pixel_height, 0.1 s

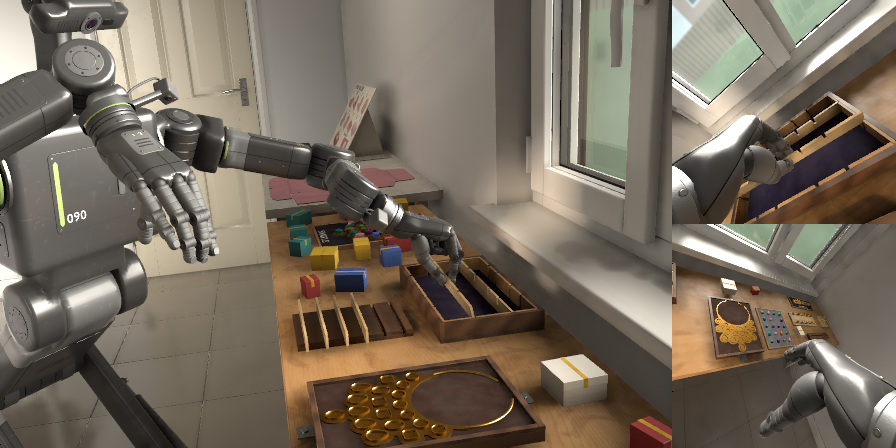R -211 209 712, 0 100 0, 79 0 -61, 96, tips 15 -12 123, 21 106 124, 4 106 125, -13 107 122, -28 104 102. L 160 410 1038, 26 96 1, -96 26 -12, 0, tips 15 -40 124, 22 -54 126, 5 -54 125, -10 -43 56, -22 -42 51. Base. Camera 466, -2 28 96, 100 8 0

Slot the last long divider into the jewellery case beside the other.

R174240257 L445276055498499499500t502478491i498513495m500509495r500500500l501500500 B500500500
